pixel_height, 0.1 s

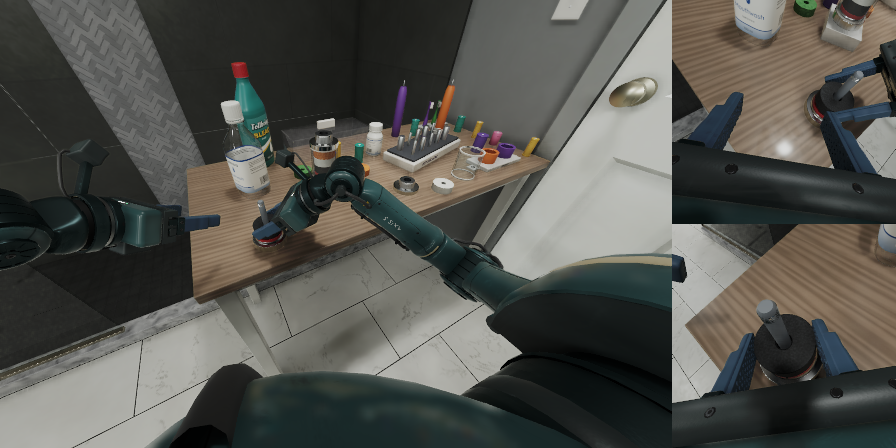R -149 319 358, -79 60 13, 17 1 99, 56. L -258 258 310, 28 56 78, 94 -1 -33, 80. Base. Head -23 42. Camera 371, 0 67 74, 100 0 0

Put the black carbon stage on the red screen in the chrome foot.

R265223050500500500490 L192215113 B500500500
